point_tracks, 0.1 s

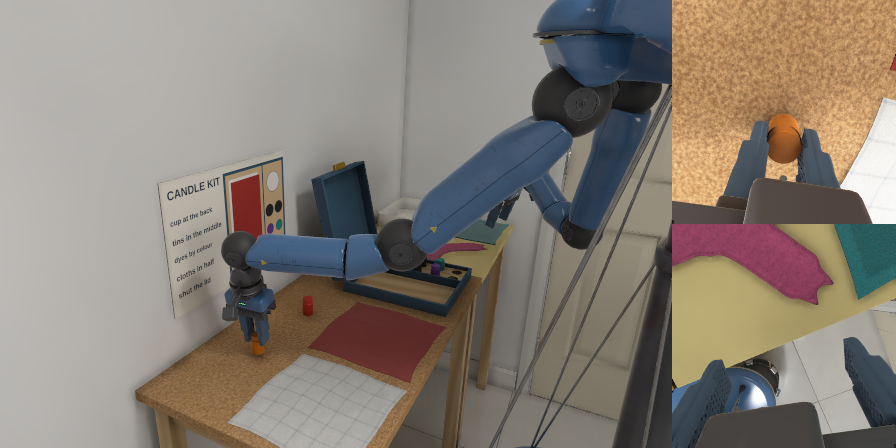R 533 -15 1551, -19 86 48, 67 -24 71, 94. L -176 248 1040, 7 88 47, 91 14 -39, 27. Base. Camera 626, 0 -94 -33
0: (509.7, 186.1, 1.494)
1: (488.7, 222.8, 1.511)
2: (503.4, 214.6, 1.591)
10: (247.4, 290.9, 0.984)
11: (264.8, 337.3, 1.031)
12: (246.9, 332.4, 1.049)
base: (0.000, 0.000, 0.000)

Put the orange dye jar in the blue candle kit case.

0: (509.8, 186.1, 1.494)
1: (488.8, 222.8, 1.511)
2: (503.5, 214.6, 1.591)
10: (259.1, 280.1, 0.988)
11: (273.9, 326.3, 1.037)
12: (259.8, 322.6, 1.051)
